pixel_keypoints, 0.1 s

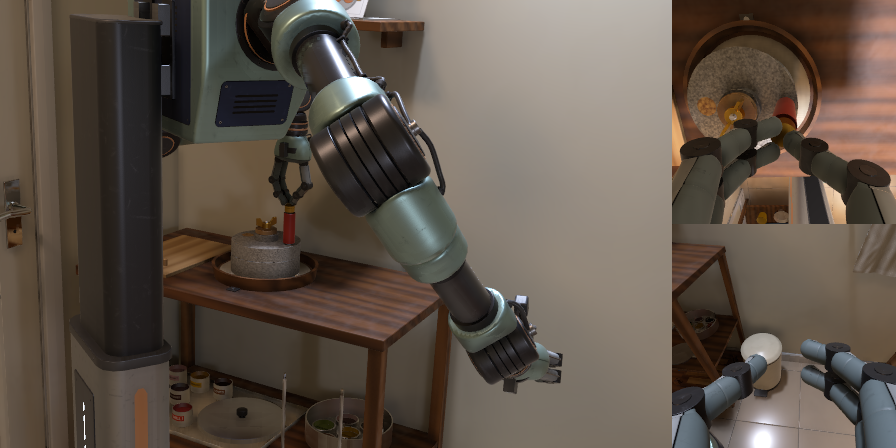R 273 207 1223, 32 25 91, 94 6 -35, 27, tips 0 -22 145, 12 21 147, -12 21 146. L -102 -57 1892, -7 96 29, 82 22 -52, 1, tips 0 8 143, 12 -10 146, -12 -10 145. Base. Camera 1490, 5 -97 -26

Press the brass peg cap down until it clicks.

R675695502668706502704713501t500501500i500499499m500500500 L457389503456467503450465501t500500501i500502500m500502500 B500500500
